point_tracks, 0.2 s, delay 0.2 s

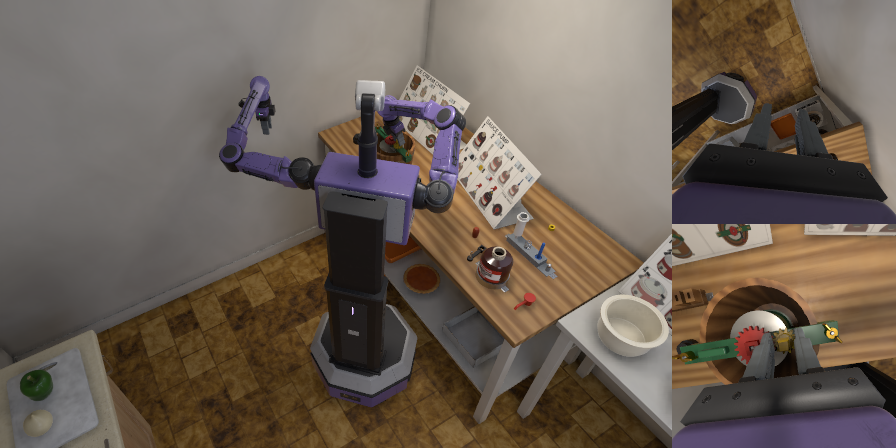R 280 -373 2153, 33 52 78, 49 62 -62, 30. L -301 -417 2120, 4 69 73, 12 -72 68, 35. Base. Camera 2335, -4 -69 -73
0: (391.5, 120.3, 2.059)
1: (394.8, 136.1, 2.169)
2: (401.3, 141.9, 2.138)
10: (262.1, 103.9, 2.033)
11: (267.6, 124.0, 2.139)
12: (264.8, 131.4, 2.101)
base: (0.000, 0.000, 0.000)

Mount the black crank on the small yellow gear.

0: (391.8, 113.6, 2.035)
1: (395.1, 129.9, 2.145)
2: (401.6, 135.6, 2.114)
10: (262.1, 103.9, 2.033)
11: (267.6, 123.9, 2.138)
12: (264.8, 131.4, 2.101)
